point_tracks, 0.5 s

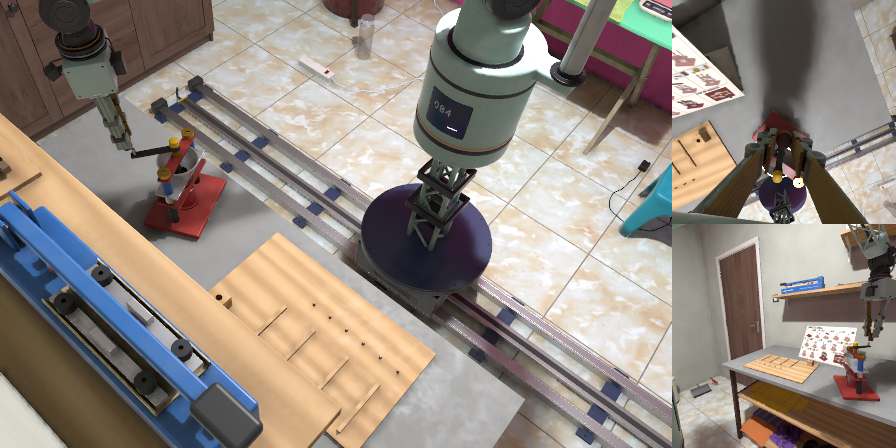R -477 -200 1329, 1 58 82, -26 -79 56, 28. Camera 1262, 7 -59 -80
0: (103.0, 92.6, 1.231)
1: (121.5, 140.9, 1.315)
2: (120.3, 125.8, 1.342)

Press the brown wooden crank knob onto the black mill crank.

0: (109.1, 94.6, 1.237)
1: (126.9, 141.0, 1.324)
2: (125.9, 128.8, 1.346)
